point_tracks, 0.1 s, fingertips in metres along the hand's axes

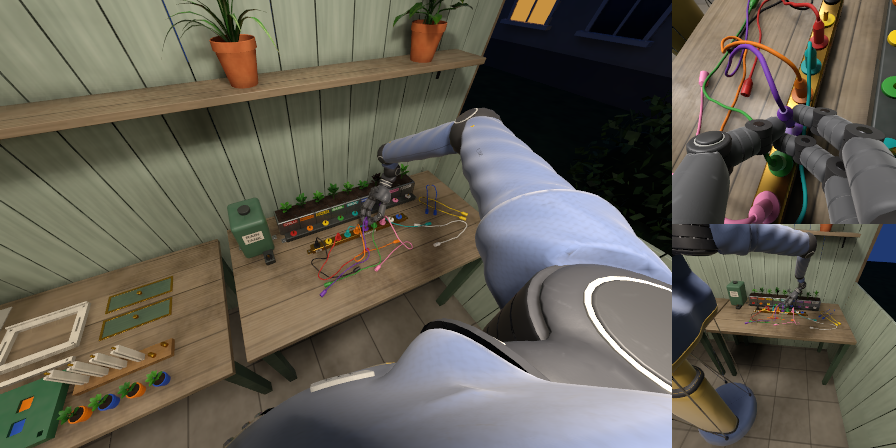R 163 -16 1102, -38 91 19, -62 -40 68, 0, tips 0 -10 175, 15 17 179, -15 -1 172. Base. Camera 1735, 0 -66 -75
0: (378.2, 197.1, 1.079)
1: (369.5, 220.5, 1.095)
2: (366.6, 218.9, 1.109)
3 thumb: (0.000, -0.010, 0.175)
4 index: (0.015, 0.017, 0.179)
5 middle: (-0.015, -0.001, 0.172)
base: (0.000, 0.000, 0.000)

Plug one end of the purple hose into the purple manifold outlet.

0: (377.9, 198.1, 1.085)
1: (369.3, 221.4, 1.100)
2: (366.3, 219.8, 1.113)
3 thumb: (0.000, 0.021, 0.155)
4 index: (0.015, -0.017, 0.163)
5 middle: (-0.015, -0.015, 0.165)
